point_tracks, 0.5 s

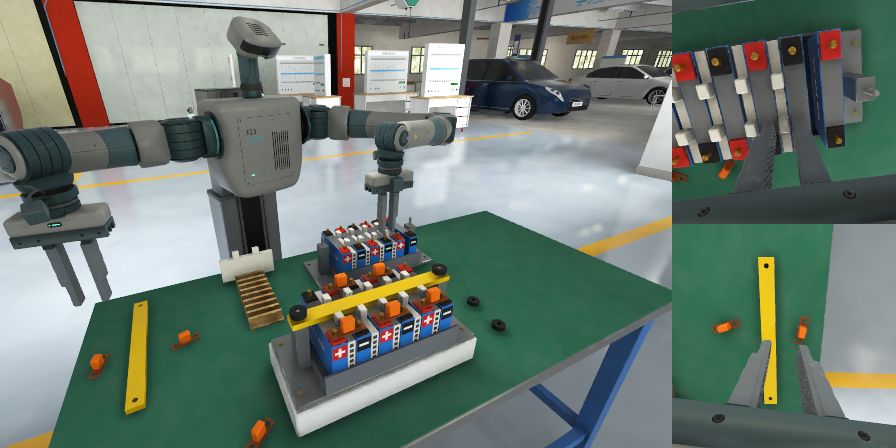R -445 129 595, 2 91 42, -95 15 -28, 32. L 148 10 950, 2 91 42, 90 -19 38, 21. Base. Camera 538, -2 -91 -42
0: (67.1, 235.2, 0.545)
1: (107.1, 291.0, 0.602)
2: (74.3, 296.9, 0.588)
10: (387.8, 187.1, 0.900)
11: (391.7, 225.0, 0.958)
12: (379.7, 227.8, 0.942)
base: (0.000, 0.000, 0.000)

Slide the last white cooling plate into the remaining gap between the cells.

0: (66.9, 235.2, 0.545)
1: (107.0, 291.0, 0.602)
2: (74.1, 296.9, 0.588)
10: (359.5, 168.0, 0.867)
11: (365.4, 207.3, 0.933)
12: (352.5, 212.4, 0.902)
